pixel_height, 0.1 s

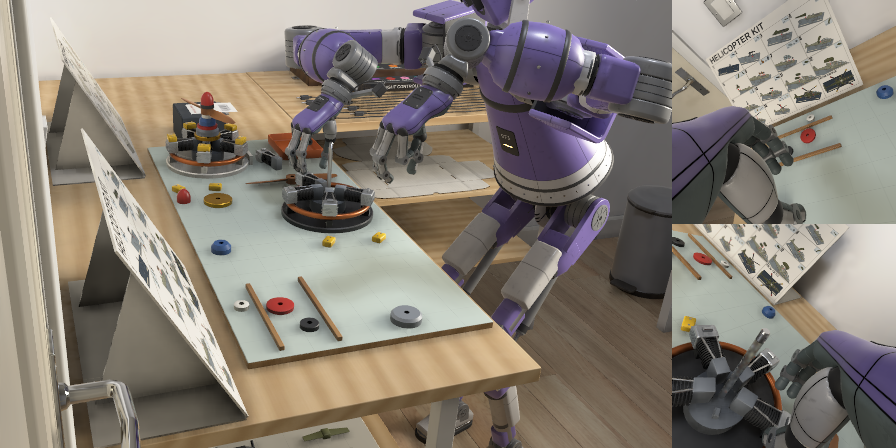R -14 579 1504, -3 100 -4, -76 -5 -65, 40, tips 15 19 124, 23 75 125, 6 75 125, -10 41 61. L 127 461 1195, 0 100 0, 79 0 61, 40, tips 15 -19 124, 24 -74 125, 6 -74 125, -10 -40 66. Base. Camera 675, 2 43 90, 100 -6 0

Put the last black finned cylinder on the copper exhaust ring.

R303150111501501499500t500500500i500500500m501500500r500500504 L398168214t500501500i500500500m500500500r500500500 B500500500
